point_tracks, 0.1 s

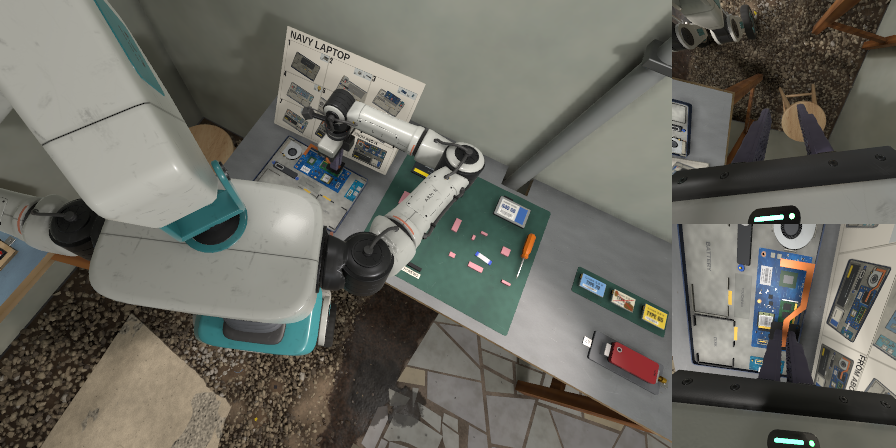R -1 -186 991, -3 33 94, 51 -80 30, 8. L -559 -224 827, -2 32 95, -99 -12 1, 42. Base. Camera 940, 3 -32 -95
0: (336.3, 140.1, 0.877)
1: (332.4, 166.0, 0.986)
2: (337.1, 159.2, 0.995)
10: (83.7, 104.2, 0.713)
11: (105.2, 134.2, 0.827)
12: (129.0, 137.0, 0.826)
base: (0.000, 0.000, 0.000)

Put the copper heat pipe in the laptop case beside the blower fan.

0: (320.5, 133.5, 0.886)
1: (318.9, 158.7, 0.996)
2: (322.3, 153.9, 1.002)
10: (83.6, 104.2, 0.713)
11: (105.2, 134.3, 0.827)
12: (129.0, 137.0, 0.826)
